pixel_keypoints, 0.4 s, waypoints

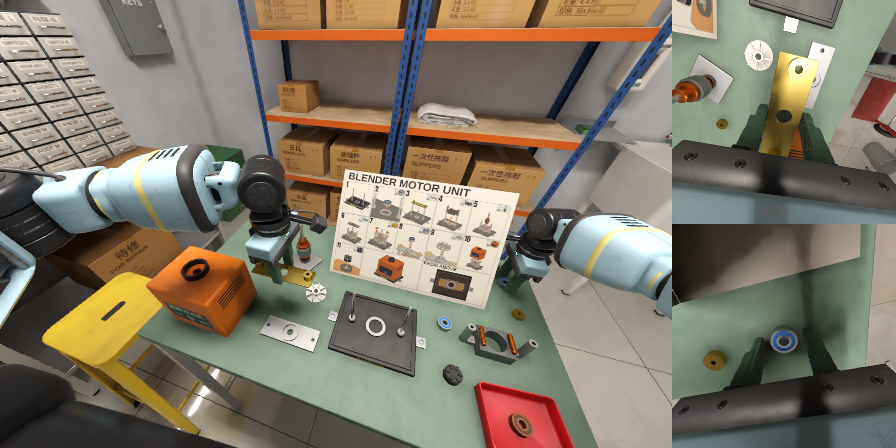R 476 158 627, -1 76 65, 30 -62 73, 46. L -114 98 481, 0 77 64, -30 61 -74, 40. Base. Head 12 40. Camera 1345, 0 -77 -64

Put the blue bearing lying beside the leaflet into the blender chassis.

R692539501669589523667577480 L437503499445571530449560469 B500500500
